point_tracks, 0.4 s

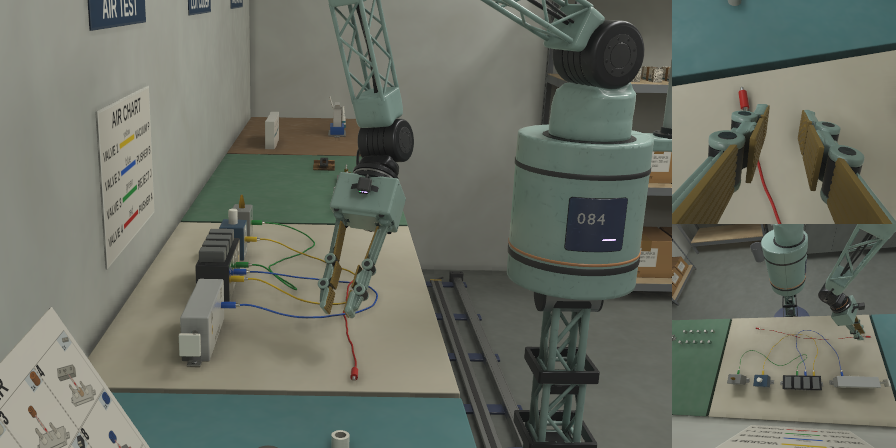R 7 137 1454, -27 88 -38, -93 -13 35, 33. Base. Camera 1484, 2 -96 -27
0: (356.3, 239.8, 1.500)
1: (353.1, 302.0, 1.445)
2: (325.3, 297.1, 1.463)
base: (0.000, 0.000, 0.000)

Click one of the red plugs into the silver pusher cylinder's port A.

0: (362.4, 266.4, 1.459)
1: (371.5, 331.1, 1.403)
2: (340.8, 328.8, 1.410)
